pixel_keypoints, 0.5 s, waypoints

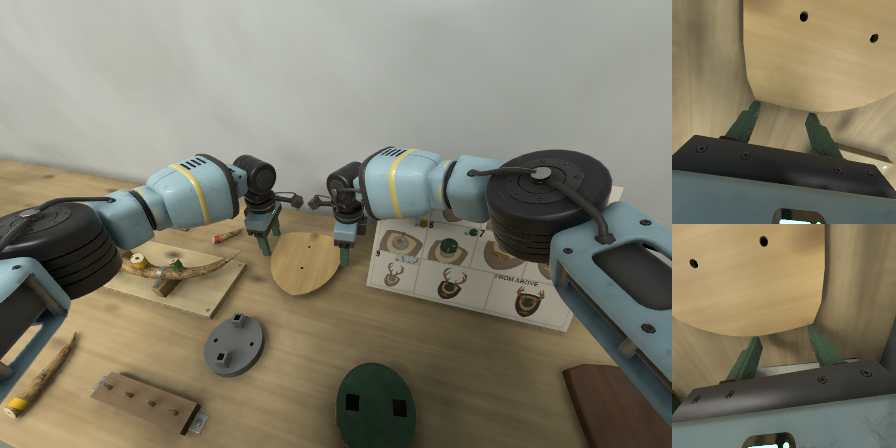R 28 71 630, 0 75 67, 18 -66 73, 65. L -176 48 656, 0 74 67, -16 66 -73, 64. Base. Head 0 42. Camera 1365, 0 -74 -67

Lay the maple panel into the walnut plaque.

R509487505505557505510523504 L428475502431543502442510502
